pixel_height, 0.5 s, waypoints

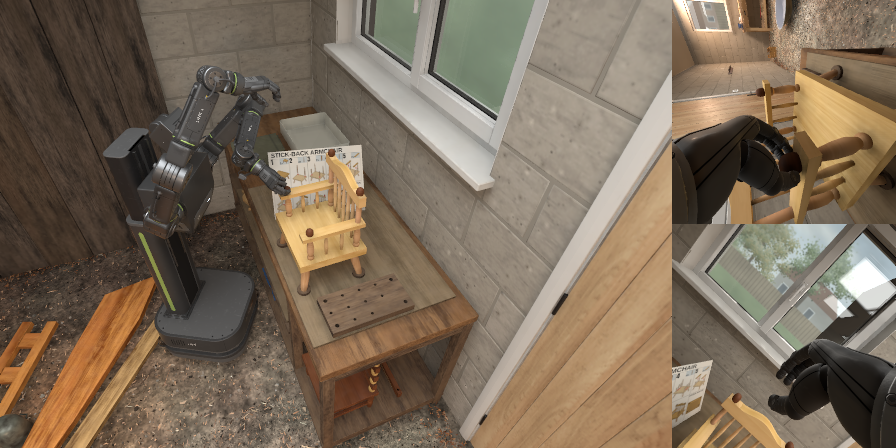R -196 575 1188, 42 88 23, 76 -48 43, 21, tips 12 23 104, 18 56 105, 3 57 105, -11 57 102, -23 58 92. L -173 939 1204, 71 64 30, -39 0 92, 20, tips 12 -22 104, 20 -55 105, 5 -55 104, -8 -36 47, -18 -35 43. Base. Camera 1243, 1 68 73, 100 -2 0

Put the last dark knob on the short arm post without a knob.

R269100668500500500501t500500500i500499500m500500500r500499500l500499500 L285189303500500500506t500503500i500496500m500496501r500501500l500500500 B500500500
